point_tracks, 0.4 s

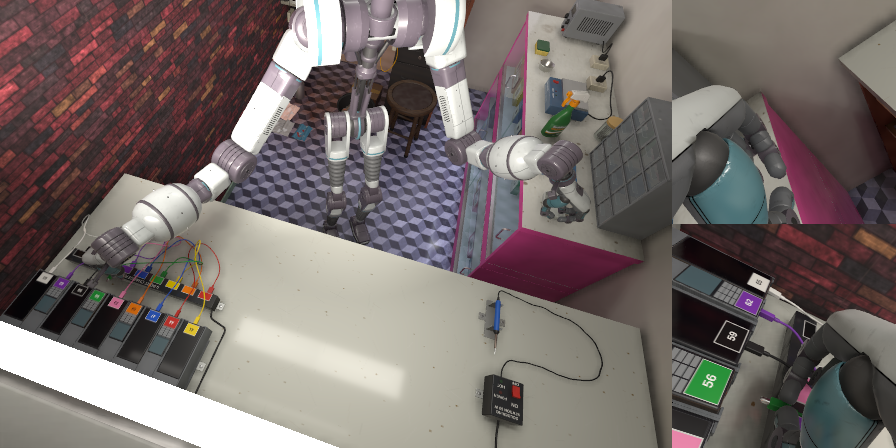R -711 160 1064, -8 57 82, -91 -38 18, 0, tips 25 46 133, 29 70 136, 9 56 79. L 719 -19 1094, -4 50 87, -95 -27 12, 3, tips 24 -41 133, 27 -75 135, 9 -55 93. Base. Camera 1102, 5 -50 -86
0: (94.1, 254.2, 0.966)
1: (115.7, 274.0, 1.062)
2: (110.8, 271.5, 1.066)
3: (0.025, 0.046, 0.133)
4: (0.029, 0.070, 0.136)
5: (0.009, 0.056, 0.079)
10: (577.5, 196.7, 0.990)
11: (549.5, 216.4, 1.095)
12: (556.6, 218.3, 1.092)
13: (0.024, -0.041, 0.133)
14: (0.027, -0.075, 0.135)
15: (0.009, -0.055, 0.093)
base: (0.000, 0.000, 0.000)

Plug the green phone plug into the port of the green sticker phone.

0: (91.2, 261.4, 0.962)
1: (112.5, 280.8, 1.057)
2: (107.5, 278.2, 1.061)
3: (0.027, 0.056, 0.128)
4: (0.030, 0.059, 0.130)
10: (577.6, 196.6, 0.990)
11: (549.6, 216.3, 1.095)
12: (556.7, 218.2, 1.093)
13: (0.024, -0.042, 0.134)
14: (0.027, -0.075, 0.136)
15: (0.009, -0.055, 0.094)
